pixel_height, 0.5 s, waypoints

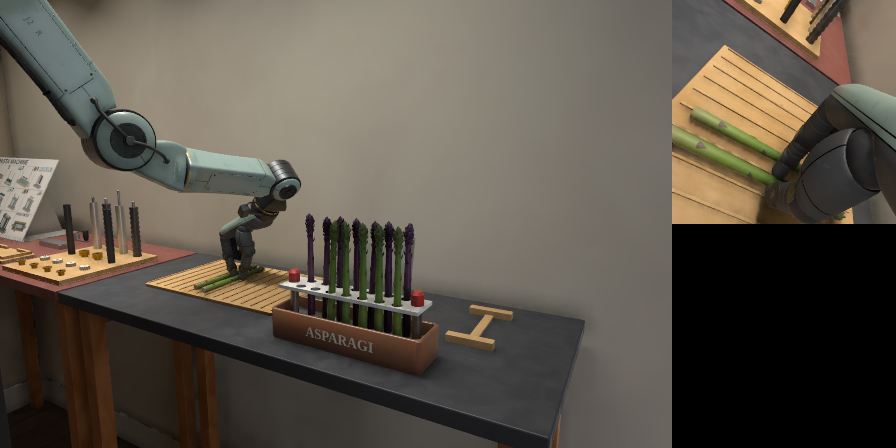R -234 326 1122, -3 100 2, -78 -4 63, 0, tips 20 43 149, 22 68 151, 8 51 86, -13 48 76. Base. Camera 354, 0 18 98, 100 0 0

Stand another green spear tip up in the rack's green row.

R241270032500500499500t501507498i501490497m500501493r500501495 B500500500
